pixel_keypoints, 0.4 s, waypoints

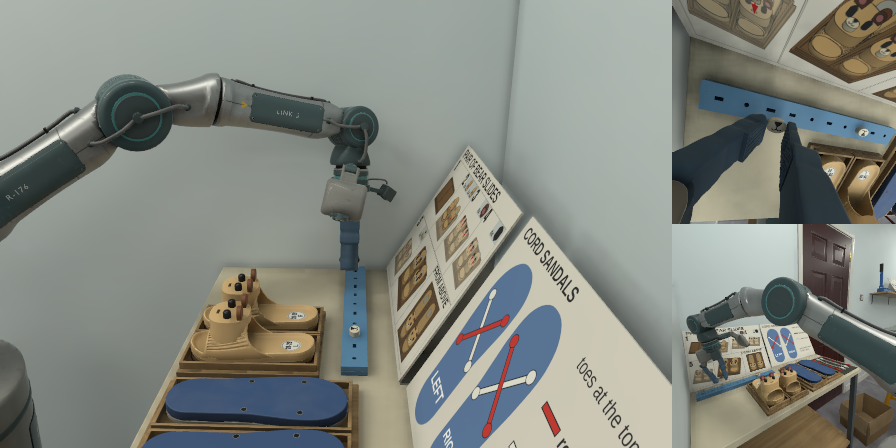R 24 73 1137, -2 99 13, -3 13 -99, 22. Base. Camera 517, 0 -94 -34

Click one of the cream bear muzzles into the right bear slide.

R478412445478513444477517447 B500500500
